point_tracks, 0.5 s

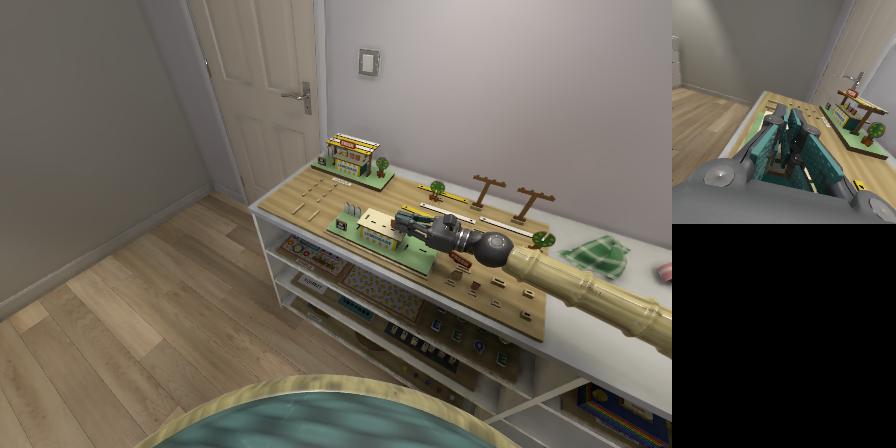R 186 -7 721, -83 -30 47, 55 -59 60, 5. Base. Head 9 44. Camera 631, 0 -72 -69
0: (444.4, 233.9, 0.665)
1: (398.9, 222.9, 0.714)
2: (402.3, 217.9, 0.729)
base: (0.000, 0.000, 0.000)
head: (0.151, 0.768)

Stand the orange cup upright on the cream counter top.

0: (443.8, 235.0, 0.668)
1: (398.8, 223.8, 0.717)
2: (401.5, 219.6, 0.729)
head: (0.153, 0.768)
